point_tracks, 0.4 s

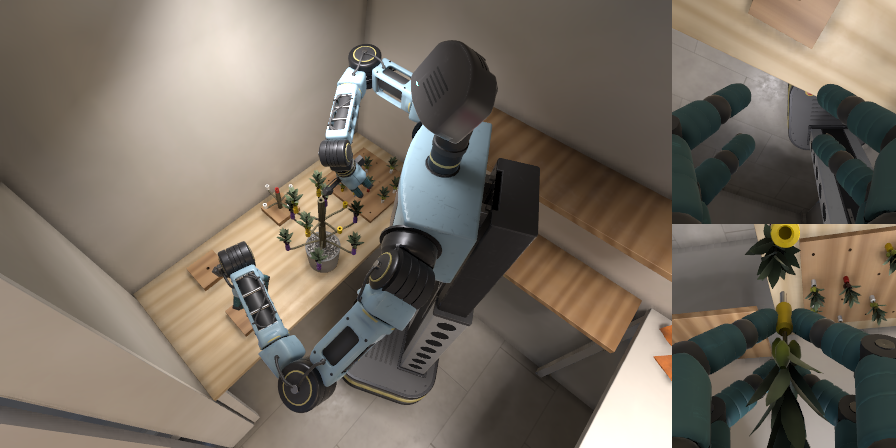R 70 -112 1108, 32 28 90, -62 -66 43, 3, tips 19 -9 129, 19 10 130, -19 3 128, -19 -6 129. L -225 203 1013, -1 56 83, 31 -79 53, 39, tips 19 28 131, 19 -28 131, -19 -28 131, -19 28 131. Base. Camera 1201, 1 -56 -83
0: (346.5, 169.1, 0.999)
1: (360.6, 188.1, 1.103)
2: (355.6, 183.4, 1.113)
3: (0.019, -0.009, 0.129)
4: (0.019, 0.010, 0.130)
5: (-0.019, 0.003, 0.128)
6: (-0.019, -0.006, 0.129)
10: (244.8, 277.9, 0.913)
11: (257.9, 287.4, 1.029)
12: (248.7, 306.5, 0.997)
13: (0.019, 0.028, 0.131)
14: (0.019, -0.028, 0.131)
15: (-0.019, -0.028, 0.131)
16: (-0.019, 0.028, 0.131)
base: (0.000, 0.000, 0.000)

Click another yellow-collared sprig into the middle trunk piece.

0: (330.6, 194.2, 0.928)
1: (347.0, 211.6, 1.032)
2: (342.6, 207.1, 1.040)
3: (0.019, 0.011, 0.118)
4: (0.019, -0.021, 0.110)
5: (-0.019, -0.025, 0.109)
6: (-0.019, 0.021, 0.110)
10: (244.7, 278.2, 0.913)
11: (257.8, 287.6, 1.029)
12: (248.6, 306.8, 0.997)
14: (0.019, -0.028, 0.132)
15: (-0.019, -0.028, 0.132)
